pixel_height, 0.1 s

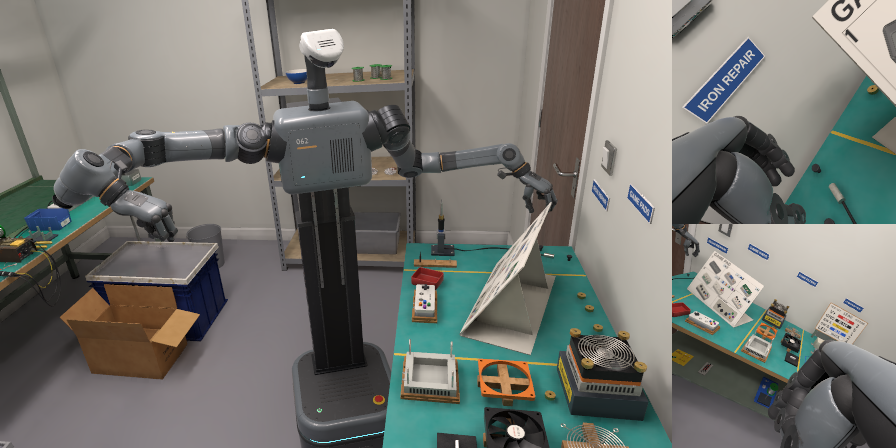R -421 476 971, 13 98 14, 95 -8 -29, 0, tips 24 44 80, 24 48 124, 6 44 75, -13 40 67. L 647 737 1525, 10 100 0, -82 8 57, 30, tips 17 -24 124, 26 -70 125, 6 -70 125, -13 -40 67. Base. Camera 910, -3 44 90, 100 8 0

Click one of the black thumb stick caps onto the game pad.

R167237434t499499500i500499500m500500501r500500500 L538221120499493504499t500501500i500500500m500499499r500500500 B500500500
